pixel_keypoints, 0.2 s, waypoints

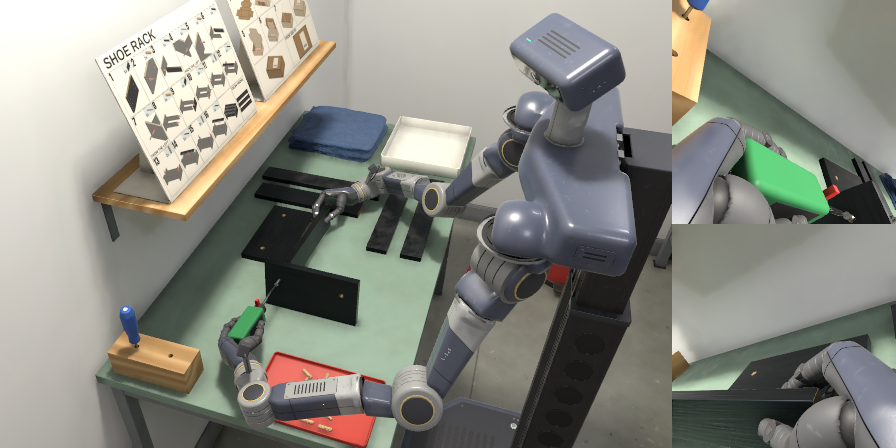R -38 -13 1709, -38 81 -45, -93 -35 14, 8, tips 22 36 123, 18 60 124, 7 57 126, -12 54 121, -28 56 110. L -192 224 1318, 31 -50 81, 94 5 -34, 35, tips 14 -23 124, 20 -73 125, 4 -74 125, -13 -67 122, -28 -69 109. Base. Camera 1093, 0 -79 -62

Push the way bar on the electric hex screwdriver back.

R501448502489499503483495502t500544471i502477489m498484492r500494497l500500500 L390699503423647505407644501t507454478i500531488m500519492r500500500l500500500 B500500500
